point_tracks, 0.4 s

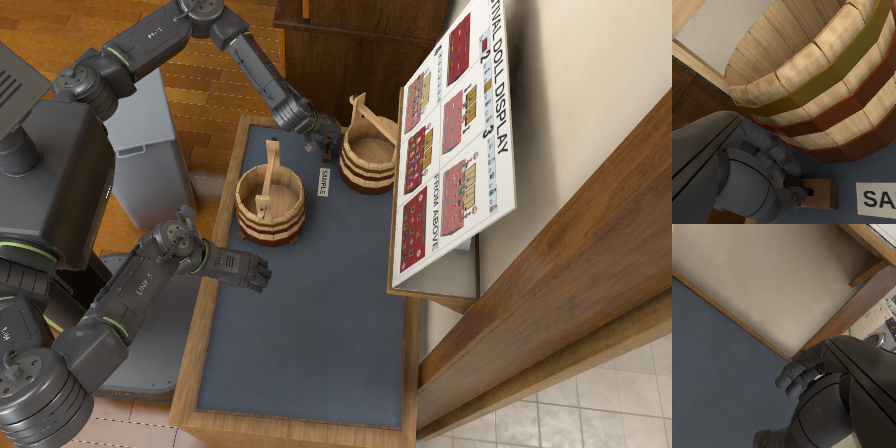R -167 91 1008, 5 36 93, 100 6 -7, 40, tips 13 13 105, 18 65 105, 4 65 106, -11 66 102, -23 67 92. L -23 -204 1368, -6 45 89, -85 44 -28, 8, tips 13 -29 104, 20 -49 105, 6 -50 105, -8 -34 52, -18 -34 46. Base. Camera 1183, 6 -46 -89
0: (232.8, 251.6, 0.896)
1: (231.8, 269.9, 1.010)
2: (262.5, 272.0, 1.006)
3: (0.013, 0.013, 0.105)
4: (0.018, 0.065, 0.105)
5: (0.004, 0.065, 0.106)
6: (-0.011, 0.066, 0.102)
7: (-0.023, 0.067, 0.092)
10: (328.5, 114.6, 1.261)
11: (321.5, 146.2, 1.364)
12: (330.6, 142.0, 1.371)
13: (0.013, -0.029, 0.104)
14: (0.020, -0.049, 0.105)
15: (0.006, -0.050, 0.105)
16: (-0.008, -0.034, 0.052)
17: (-0.018, -0.034, 0.046)
base: (0.000, 0.000, 0.000)

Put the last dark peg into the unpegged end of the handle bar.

0: (232.7, 251.6, 0.896)
1: (231.7, 270.0, 1.010)
2: (262.4, 272.0, 1.006)
6: (-0.010, 0.066, 0.102)
7: (-0.023, 0.068, 0.092)
10: (325.0, 86.1, 1.161)
11: (318.8, 121.4, 1.265)
12: (326.3, 118.6, 1.270)
13: (0.014, -0.033, 0.103)
14: (0.020, -0.047, 0.104)
15: (0.006, -0.048, 0.104)
16: (-0.008, -0.035, 0.051)
